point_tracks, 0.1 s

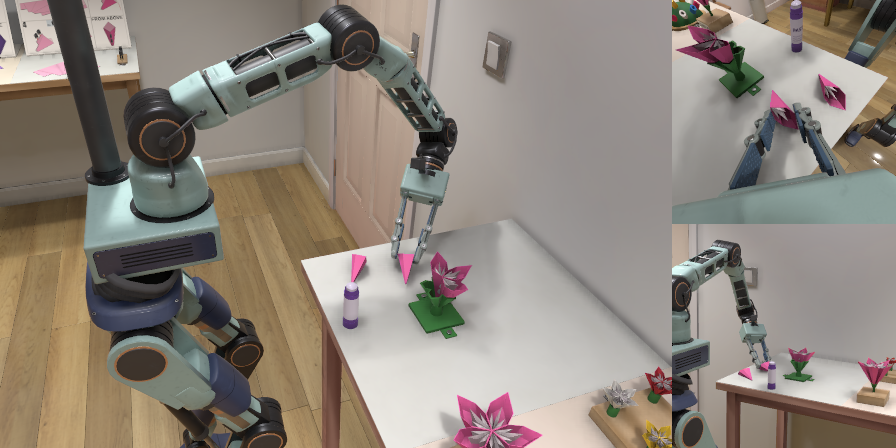R 150 56 1137, -28 93 -24, -95 -24 17, 35. Base. Camera 725, 1 -82 -57
0: (419.8, 197.5, 1.166)
1: (418.7, 252.8, 1.132)
2: (393.5, 246.3, 1.142)
base: (0.000, 0.000, 0.000)

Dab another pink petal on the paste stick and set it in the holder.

0: (420.6, 192.0, 1.158)
1: (419.4, 247.5, 1.124)
2: (394.1, 241.0, 1.134)
